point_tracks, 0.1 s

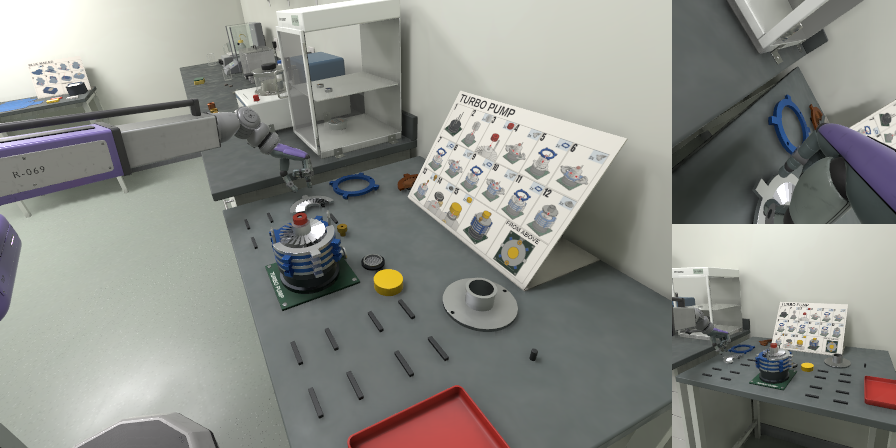R -97 -110 1054, 23 95 23, 92 -29 27, 12, tips 15 26 122, 15 69 123, 6 36 86, -9 31 78, -18 32 70. Base. Camera 516, -11 -84 -54
0: (290.4, 143.1, 1.026)
1: (295.8, 186.2, 1.050)
2: (306.4, 183.3, 1.059)
3: (0.015, 0.026, 0.122)
4: (0.015, 0.069, 0.123)
5: (0.006, 0.036, 0.086)
6: (-0.009, 0.031, 0.078)
7: (-0.018, 0.032, 0.070)
base: (0.000, 0.000, 0.000)

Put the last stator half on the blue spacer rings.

0: (291.3, 147.2, 1.033)
1: (296.7, 189.9, 1.057)
2: (307.1, 187.0, 1.065)
3: (0.015, 0.025, 0.122)
4: (0.015, 0.070, 0.123)
5: (0.006, 0.037, 0.087)
6: (-0.009, 0.031, 0.077)
7: (-0.017, 0.032, 0.071)
